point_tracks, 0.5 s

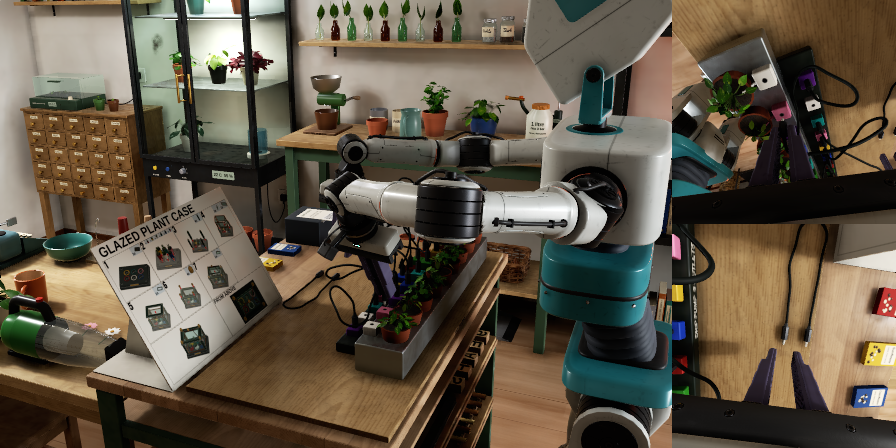R 15 64 1740, -9 92 39, -88 -25 39, 24. L 96 127 1391, 30 69 65, -80 -19 57, 11. Base. Camera 721, -3 -94 -33
0: (345.6, 203.5, 1.693)
1: (349.0, 251.2, 1.731)
2: (333.2, 246.5, 1.748)
10: (367.3, 246.6, 1.313)
11: (377.4, 285.8, 1.400)
12: (390.8, 289.5, 1.382)
base: (0.000, 0.000, 0.000)

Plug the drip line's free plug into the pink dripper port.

0: (343.6, 209.8, 1.699)
1: (346.8, 257.0, 1.738)
2: (331.1, 252.2, 1.755)
10: (367.3, 246.2, 1.313)
11: (379.8, 286.1, 1.397)
12: (388.4, 288.5, 1.385)
